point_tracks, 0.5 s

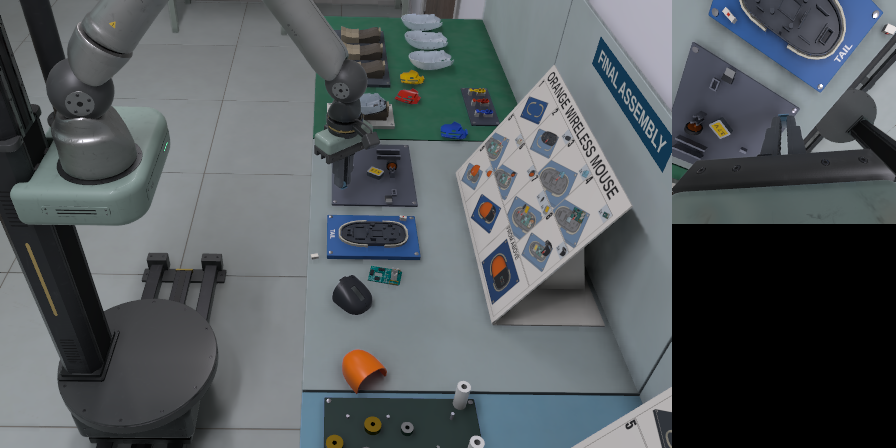R 13 -92 1300, -2 75 66, -78 40 -48, 8. Base. Camera 1648, 2 -75 -66
0: (343.3, 128.4, 1.220)
1: (346.6, 175.7, 1.306)
2: (336.1, 180.5, 1.293)
base: (0.000, 0.000, 0.000)

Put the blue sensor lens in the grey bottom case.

0: (375.4, 161.1, 1.149)
1: (372.1, 207.1, 1.239)
2: (370.9, 216.3, 1.218)
